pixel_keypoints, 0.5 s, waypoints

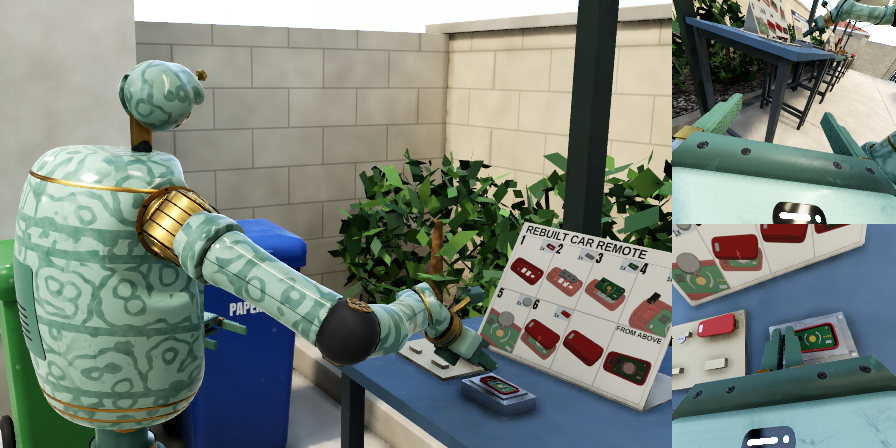R 285 263 1411, 67 55 49, 48 18 -86, 5. L -268 280 1847, 86 18 -47, -50 18 -85, 110. Base. Camera 1476, 1 -98 -20

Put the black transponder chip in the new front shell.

R612670498644711500655720496 L354649500 B500500500
